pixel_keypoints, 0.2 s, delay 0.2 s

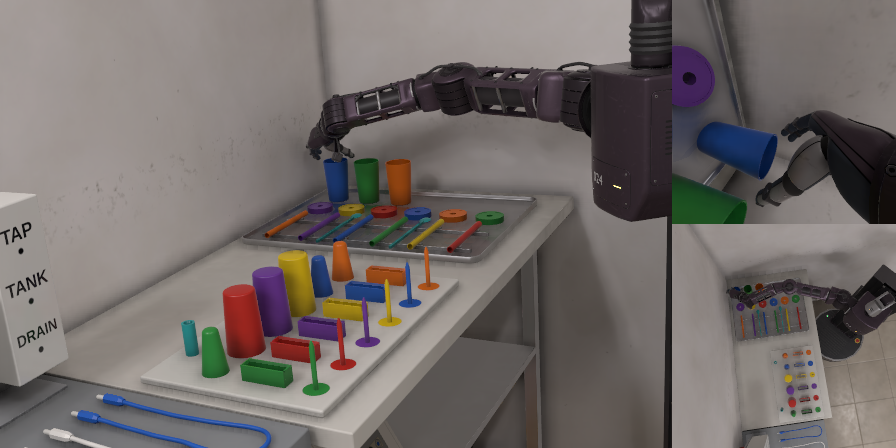R -5 -162 2049, 43 35 83, -87 -6 48, 74, tips 12 -4 104, 20 82 106, 5 83 106, -8 34 55, -18 33 50. Base. Camera 555, -9 -95 -29

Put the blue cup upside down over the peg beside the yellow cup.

R474378503512412505483411502t500509500i500492500m500492500r500500499l500500499 B500500500
